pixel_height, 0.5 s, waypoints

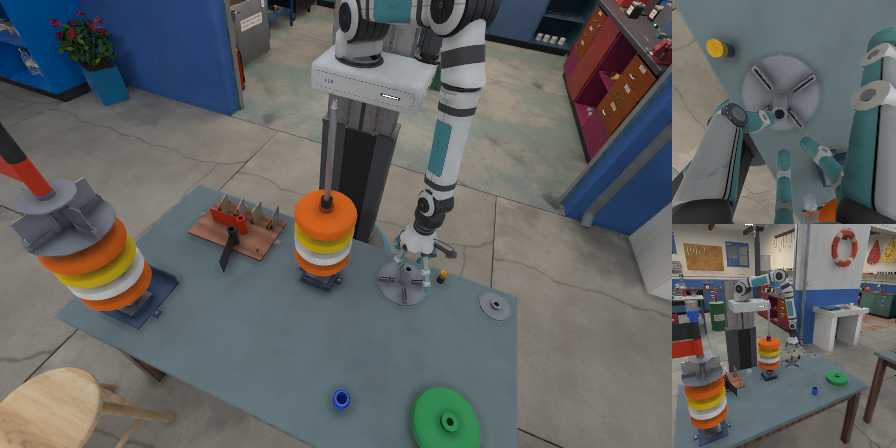R 292 774 570, 0 100 1, -100 0 7, 44, tips 0 -31 146, 113 -37 129, 17 24 146, -17 24 146, -111 -36 131. Base. Camera 913, 6 74 67, 100 -8 0

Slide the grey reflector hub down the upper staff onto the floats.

R409262122500496500501t500499500i499500500m500501500r500501500l498499498 B500500500
